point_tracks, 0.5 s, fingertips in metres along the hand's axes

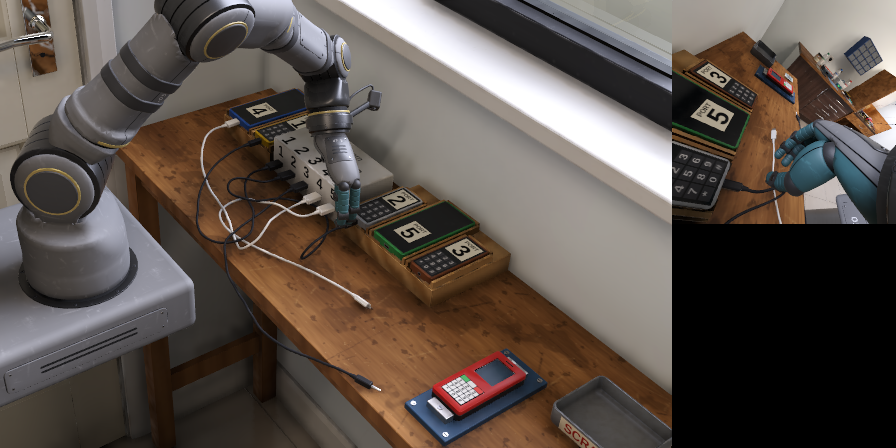R 10 -16 1364, -5 80 60, 23 60 -77, 18, tips 12 24 104, 18 54 105, 3 54 105. Base. Camera 1689, 5 -80 -60
0: (346.5, 140.2, 1.292)
1: (338.7, 204.0, 1.379)
2: (344.9, 219.6, 1.349)
3 thumb: (0.012, 0.024, 0.104)
4 index: (0.018, 0.054, 0.105)
5 middle: (0.003, 0.054, 0.105)
base: (0.000, 0.000, 0.000)

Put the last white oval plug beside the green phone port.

0: (353.6, 156.2, 1.265)
1: (351.1, 221.0, 1.352)
2: (346.1, 236.6, 1.322)
